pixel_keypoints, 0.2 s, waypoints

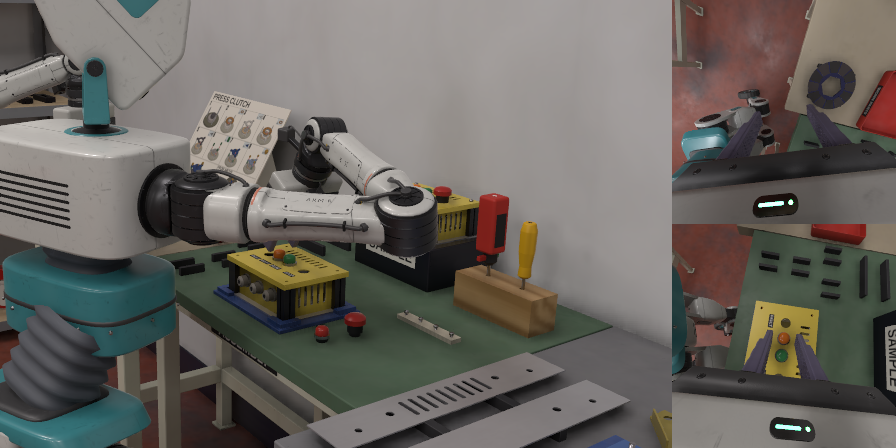R -102 32 1614, -33 71 62, 80 -14 58, 41. L -523 -84 1802, -3 96 27, 50 -22 84, 84. Base. Camera 598, 3 -96 -27

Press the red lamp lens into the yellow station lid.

R472454476438528477467521477 L250355500
